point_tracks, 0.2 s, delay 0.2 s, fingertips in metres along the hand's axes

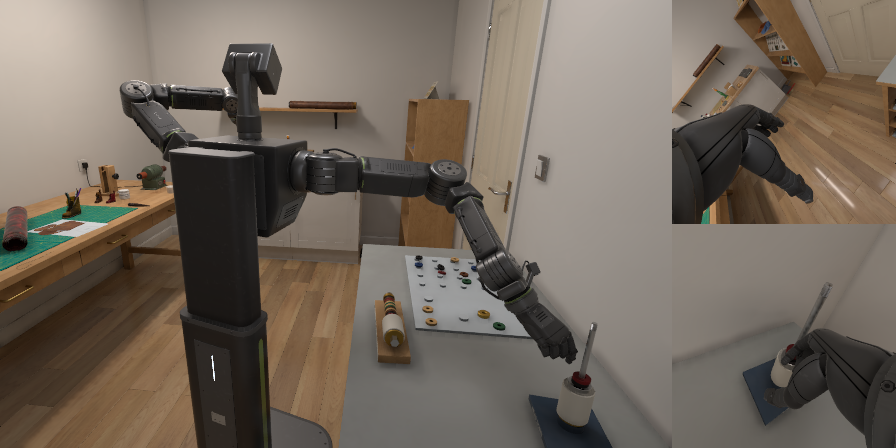R 449 259 778, 38 81 44, 39 29 -87, 25, tips 13 13 104, 12 65 105, 5 36 60, -8 35 52, -17 33 47. L -324 -294 1481, -2 95 31, -38 28 -88, 81, tips 13 10 103, 18 -89 104, 3 -89 105, -11 -90 102, -24 -88 86. Base. Camera 626, 2 -95 -31
0: (547.9, 308.4, 0.724)
1: (546.3, 344.1, 0.797)
2: (566.1, 357.1, 0.758)
3 thumb: (0.013, 0.013, 0.104)
4 index: (0.012, 0.065, 0.105)
5 middle: (0.005, 0.036, 0.060)
6 ring: (-0.008, 0.035, 0.052)
7 little: (-0.017, 0.033, 0.047)
10: (249.5, 114.8, 1.443)
11: (243.4, 148.5, 1.437)
12: (258.3, 145.6, 1.525)
13 thumb: (0.013, 0.010, 0.103)
14 index: (0.018, -0.089, 0.104)
15 middle: (0.003, -0.089, 0.105)
16 ring: (-0.011, -0.090, 0.102)
17 little: (-0.024, -0.088, 0.086)
base: (0.000, 0.000, 0.000)

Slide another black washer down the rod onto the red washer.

0: (530.4, 285.7, 0.804)
1: (521.3, 317.2, 0.888)
2: (541.0, 325.1, 0.858)
3 thumb: (0.013, 0.014, 0.104)
4 index: (0.013, 0.064, 0.106)
5 middle: (0.005, 0.036, 0.062)
6 ring: (-0.008, 0.035, 0.055)
7 little: (-0.018, 0.032, 0.049)
10: (249.4, 114.8, 1.443)
11: (243.4, 148.5, 1.437)
12: (258.3, 145.6, 1.525)
